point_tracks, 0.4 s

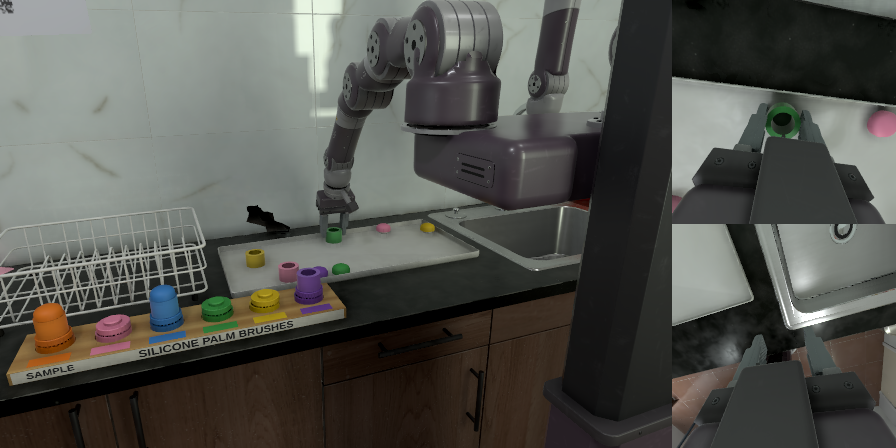R 448 -96 1063, -1 90 43, 97 -9 22, 55. L -8 18 1274, -7 81 58, 96 -11 27, 46. Base. Camera 451, -2 -95 -31
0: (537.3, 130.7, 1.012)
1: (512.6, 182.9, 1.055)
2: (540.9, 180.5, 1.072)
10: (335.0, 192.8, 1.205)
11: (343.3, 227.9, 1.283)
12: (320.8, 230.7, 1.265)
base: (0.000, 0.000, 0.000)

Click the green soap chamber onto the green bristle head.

0: (537.2, 130.8, 1.012)
1: (512.5, 182.9, 1.055)
2: (540.9, 180.5, 1.072)
10: (334.7, 187.1, 1.199)
11: (340.6, 223.1, 1.275)
12: (323.0, 225.2, 1.262)
